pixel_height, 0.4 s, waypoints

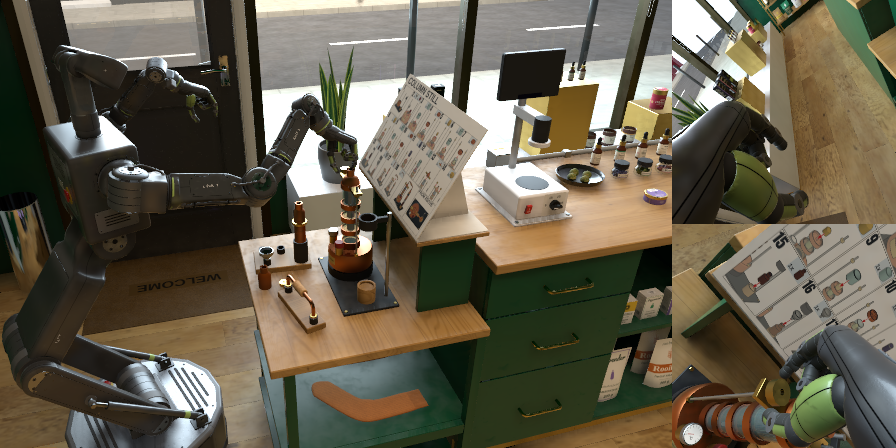R 21 741 1613, 10 96 -25, 93 0 36, 22, tips 15 21 124, 15 73 125, 6 43 74, -10 40 66, -21 39 59. L -454 691 1937, 16 98 8, -89 18 -42, 31, tips 15 -15 124, 15 -78 125, 6 -43 74, -10 -40 66, -21 -39 59. Base. Camera 1074, 0 50 86, 100 1 0

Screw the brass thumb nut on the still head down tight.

R338165333500500500500t500500500i500500500m500500500r500500500l500500500 L205115383t500500500i500499500m500500499r500500500l500500500 B500500500
